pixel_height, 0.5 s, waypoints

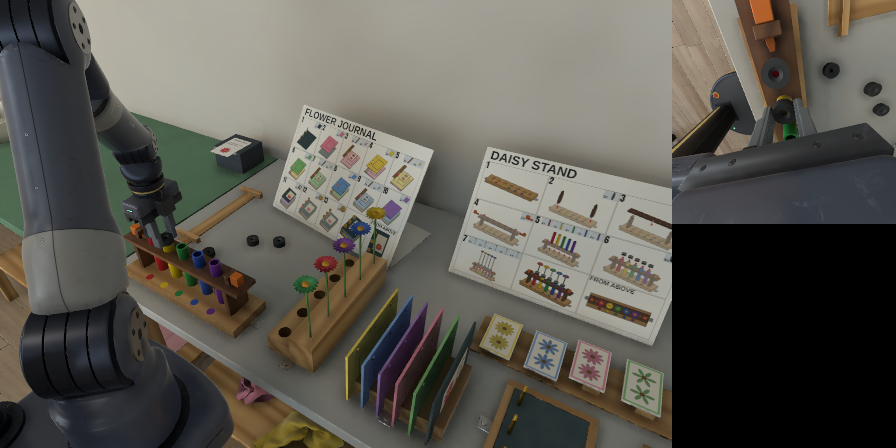R -388 592 755, 0 100 1, 46 -1 89, 30. Base. Camera 727, -1 60 80, 100 2 0

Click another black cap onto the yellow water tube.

R165237133500500500512 B500500500
